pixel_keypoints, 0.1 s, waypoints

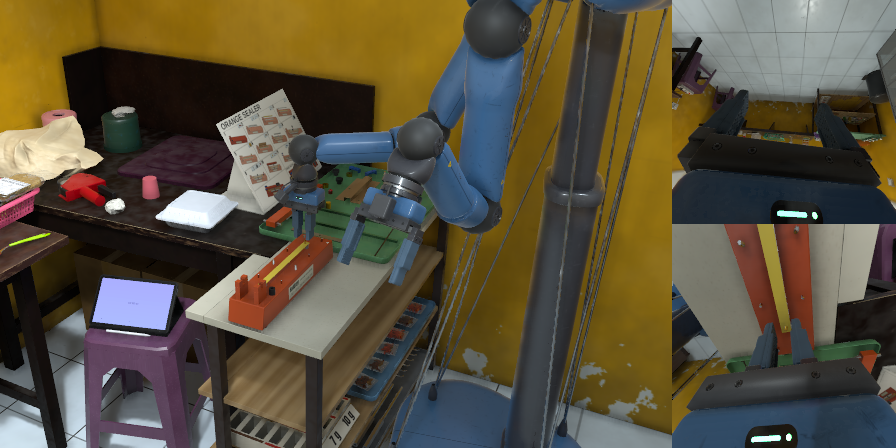R -81 22 1787, -2 89 45, -91 -21 37, 22. L 56 70 1149, -37 93 -3, 78 29 -55, 94. Base. Camera 932, 2 -89 -45

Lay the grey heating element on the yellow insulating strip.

R467447499475514499460509499 L559462499561581499505548500 B500499500
